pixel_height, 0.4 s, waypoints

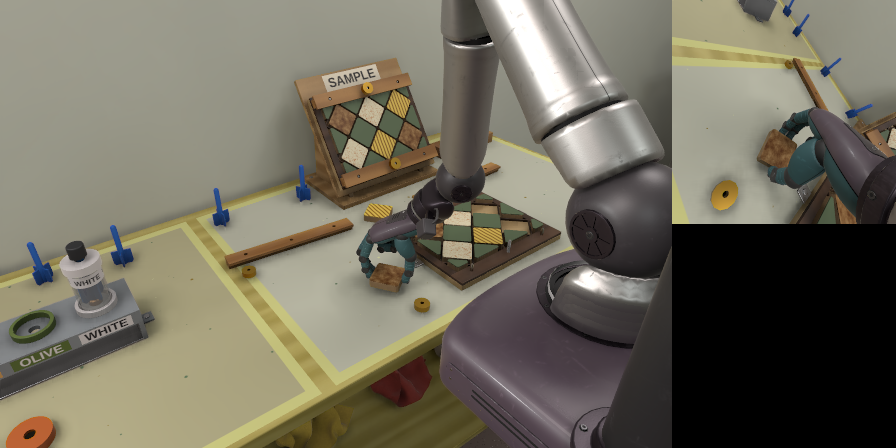R 72 583 745, 0 100 0, -92 0 38, 51, tips 15 13 124, 23 79 125, 6 79 125, -9 40 60, -21 39 54. Base. Camera 610, -2 53 84, 100 4 0

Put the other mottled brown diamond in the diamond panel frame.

R425242063500499500486t501512499i499493499m500493499r500501497l500500499 B500499500
